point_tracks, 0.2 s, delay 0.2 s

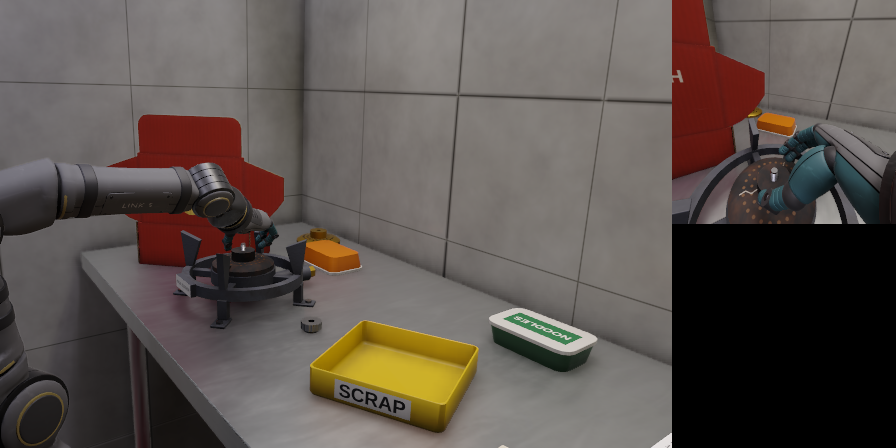R -165 34 993, -34 58 74, 85 -16 51, 49, tips 13 8 104, 18 71 106, 3 70 105. Base. Camera 386, 3 -97 -24
0: (259.7, 201.3, 0.904)
1: (225.8, 245.1, 0.975)
2: (261.4, 238.5, 1.011)
3: (0.013, 0.008, 0.104)
4: (0.018, 0.071, 0.106)
5: (0.003, 0.070, 0.105)
base: (0.000, 0.000, 0.000)

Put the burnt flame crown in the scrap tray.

0: (259.1, 210.3, 0.910)
1: (229.0, 252.6, 0.984)
2: (257.7, 247.0, 1.013)
3: (0.013, 0.013, 0.104)
4: (0.018, 0.062, 0.106)
5: (0.003, 0.062, 0.105)
